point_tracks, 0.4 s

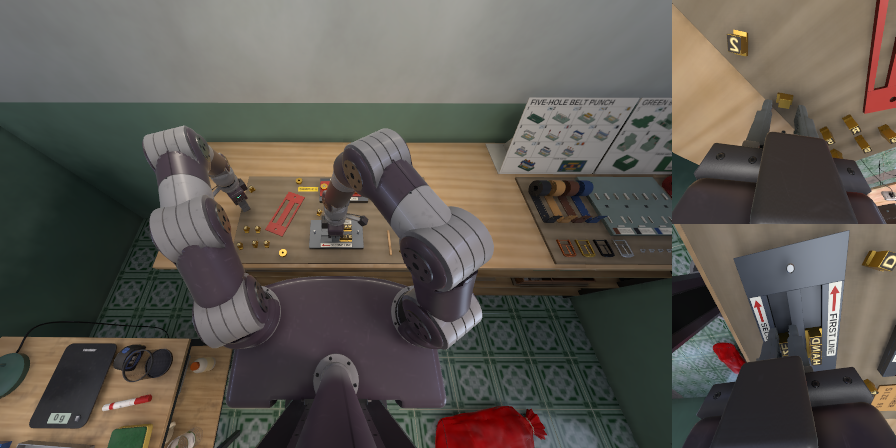R -1 43 817, 0 51 86, 0 -86 51, 15. L -368 -76 885, 0 46 89, 66 67 -35, 34. Base. Head 0 62. Camera 794, 0 -47 -88
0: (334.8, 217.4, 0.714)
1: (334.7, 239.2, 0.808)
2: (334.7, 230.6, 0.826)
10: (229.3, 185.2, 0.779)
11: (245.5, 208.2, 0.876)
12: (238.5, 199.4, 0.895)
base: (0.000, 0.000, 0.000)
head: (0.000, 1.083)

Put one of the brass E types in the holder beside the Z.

0: (335.5, 219.4, 0.716)
1: (335.4, 239.1, 0.814)
2: (335.4, 231.9, 0.828)
10: (230.7, 187.8, 0.789)
11: (246.6, 210.2, 0.886)
12: (239.6, 201.5, 0.905)
head: (0.001, 1.080)
